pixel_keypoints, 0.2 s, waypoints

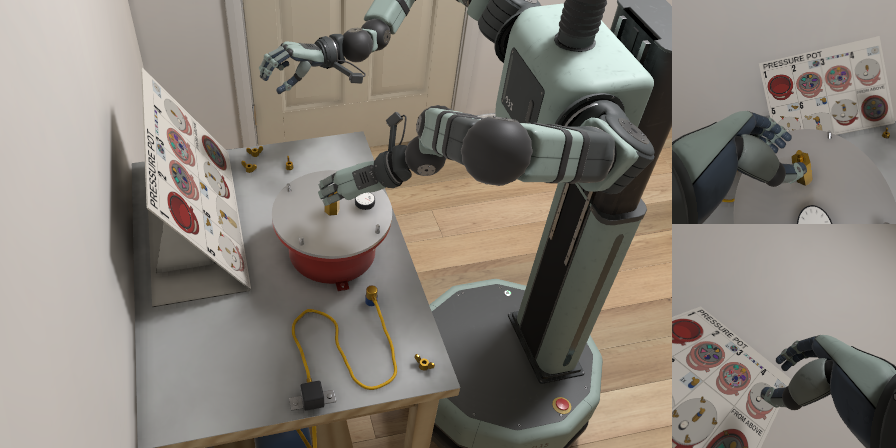R -127 -291 1441, -69 71 11, -56 -44 -70, 35, tips 13 15 105, 20 63 105, 5 63 106, -8 34 55. L 0 -71 1319, -36 17 92, 87 -29 40, 34, tips 12 -16 104, 18 -63 105, 3 -62 105, -10 -63 102. Base. Camera 1101, 0 -69 -73

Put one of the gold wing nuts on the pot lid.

R477222500446299501428274498t500500500i500500500r500500500 L529407479514426480492437482t500500500i500500500m500499500r500500500 B500500500
